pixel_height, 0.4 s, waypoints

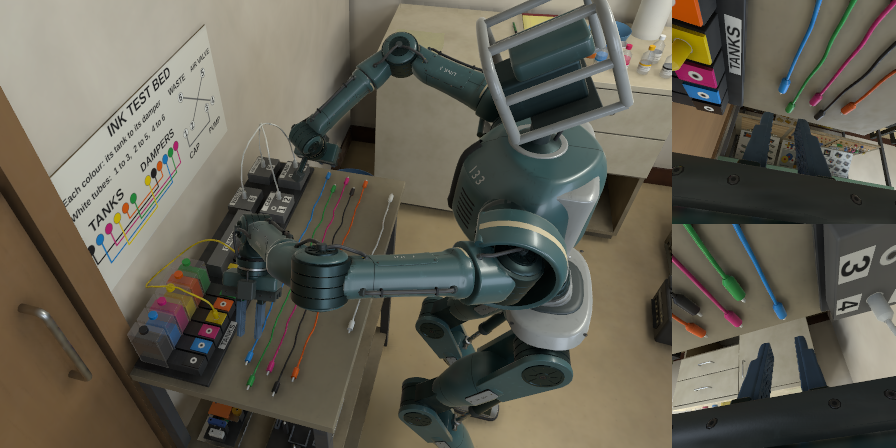R -51 922 1163, 22 80 56, -93 0 37, 25. L -202 910 606, -11 80 -60, 98 -1 -19, 25. Base. Camera 986, -2 71 71, 100 3 0

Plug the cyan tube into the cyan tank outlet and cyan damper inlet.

R327163055515489495500 L249340056485510504500 B500500500
